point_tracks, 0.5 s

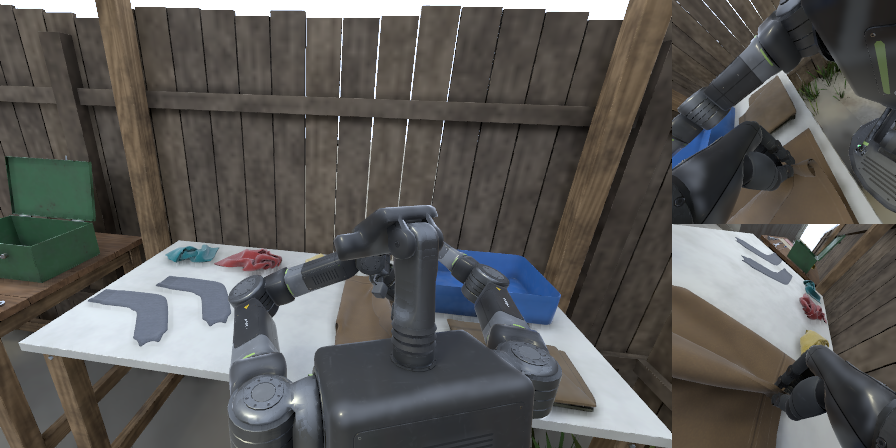R 151 189 1150, -9 93 36, -97 -16 19, 2, tips 16 33 125, 22 50 125, 2 50 126, -13 48 122, -27 49 109. L 164 269 751, -8 93 35, -99 -10 4, 0, tips 14 -40 125, 22 -52 126, 2 -49 125, -13 -47 121, -27 -49 109. Base. Camera 641, 4 -94 -35
0: (379.8, 244.7, 1.107)
1: (378.2, 274.3, 1.148)
2: (372.5, 273.2, 1.152)
3: (0.016, 0.033, 0.125)
4: (0.022, 0.050, 0.125)
5: (0.002, 0.050, 0.126)
6: (-0.013, 0.048, 0.122)
7: (-0.027, 0.049, 0.109)
10: (410.7, 291.1, 0.709)
11: (398.2, 332.7, 0.751)
12: (406.4, 333.6, 0.751)
13: (0.014, -0.040, 0.125)
14: (0.022, -0.052, 0.126)
15: (0.002, -0.049, 0.125)
16: (-0.013, -0.047, 0.121)
17: (-0.027, -0.049, 0.109)
base: (0.000, 0.000, 0.000)

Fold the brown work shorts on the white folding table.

0: (383.5, 249.9, 1.112)
1: (380.8, 279.1, 1.154)
2: (375.4, 278.0, 1.157)
3: (0.020, 0.074, 0.105)
4: (0.018, 0.028, 0.115)
5: (0.005, 0.039, 0.120)
6: (-0.012, 0.047, 0.121)
10: (426.6, 312.5, 0.720)
11: (412.1, 351.8, 0.763)
12: (420.3, 353.1, 0.762)
13: (0.020, -0.076, 0.104)
14: (0.018, -0.028, 0.114)
15: (0.005, -0.040, 0.120)
16: (-0.012, -0.047, 0.122)
